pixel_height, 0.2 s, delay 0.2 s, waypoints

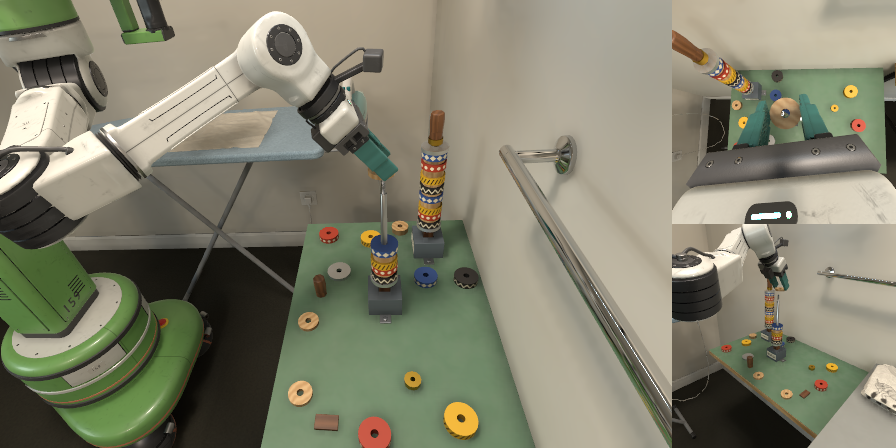R 48 285 511, 61 79 6, 11 0 -99, 42. Base. Camera 640, -6 62 78, 100 9 0

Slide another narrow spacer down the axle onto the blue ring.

R384173325501499500490 B500500500
